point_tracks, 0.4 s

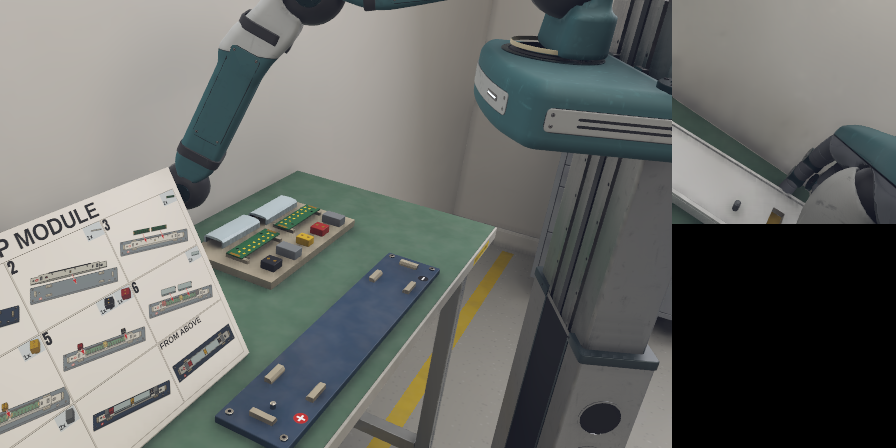R -388 109 1062, -22 96 18, -91 -27 33, 31, tips 16 16 124, 15 80 125, 6 44 66. Base. Camera 606, 9 -90 -43
0: (112.2, 219.2, 1.041)
1: (113.1, 293.3, 1.054)
2: (89.1, 284.2, 1.070)
3: (0.016, 0.016, 0.124)
4: (0.015, 0.080, 0.125)
5: (0.006, 0.044, 0.066)
base: (0.000, 0.000, 0.000)

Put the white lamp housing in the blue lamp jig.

0: (110.0, 211.9, 1.034)
1: (108.2, 284.9, 1.052)
2: (91.0, 278.6, 1.063)
3: (0.016, 0.033, 0.121)
4: (0.016, 0.063, 0.123)
5: (0.006, 0.045, 0.062)
